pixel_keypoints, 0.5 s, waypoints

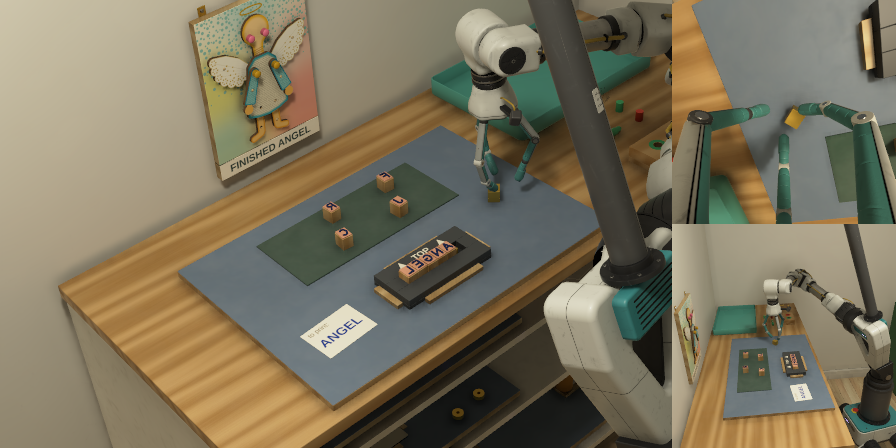R 302 -86 2037, 19 78 60, -97 8 21, 43, tips 0 -28 200, 24 14 199, -25 14 200. Base. Camera 1279, -9 -78 -62

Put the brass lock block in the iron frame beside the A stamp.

R657358505679437505647441504t500500500i499500500m501500500 B500500500
